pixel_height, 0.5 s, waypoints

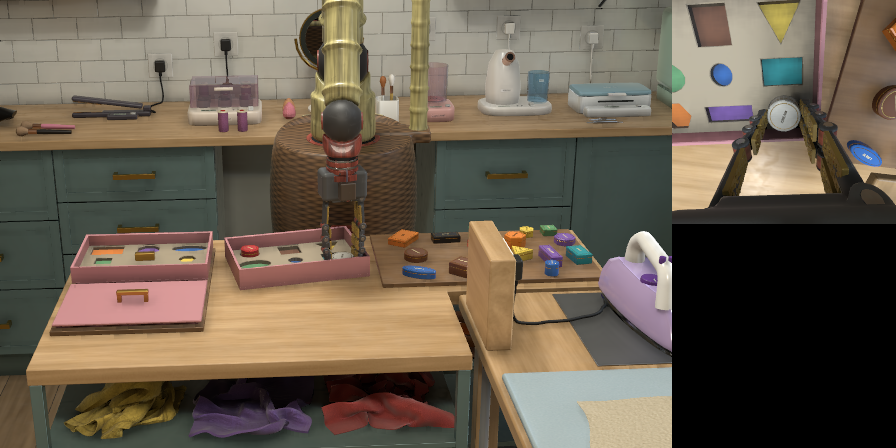R 7 785 2005, 0 100 1, 97 0 25, 46. Camera 829, 0 34 94, 100 1 0

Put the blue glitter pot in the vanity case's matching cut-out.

R341252044500500500515
